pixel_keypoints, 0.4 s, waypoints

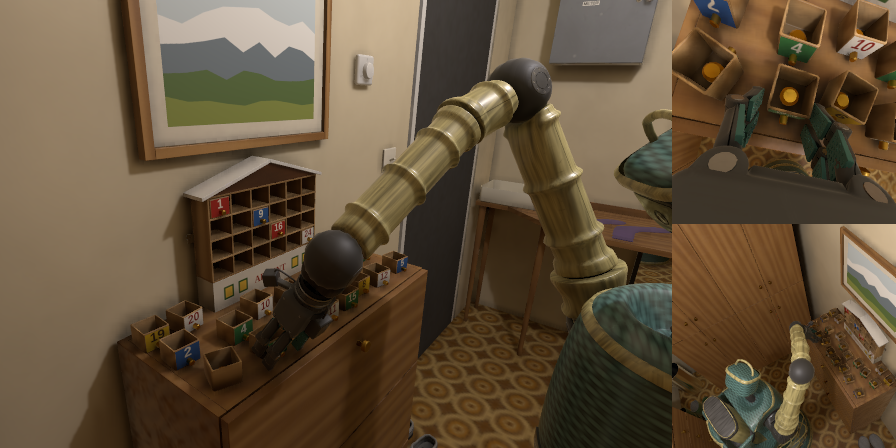R -100 215 727, -42 71 57, 62 -24 75, 61. Camera 468, 3 -95 -32

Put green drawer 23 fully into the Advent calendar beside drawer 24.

R468618501433689514455667489
